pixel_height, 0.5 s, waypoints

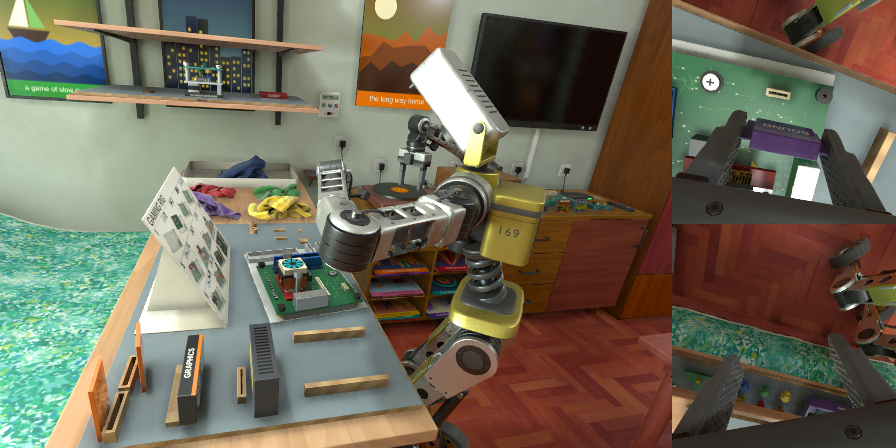R 294 350 1339, 0 100 0, 69 0 -73, 69. L 47 417 865, 19 98 7, 36 -1 -93, 59. Base. Camera 558, 3 36 93, 100 -8 0

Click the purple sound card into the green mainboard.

R409183208 L346268093502499499490 B500500500
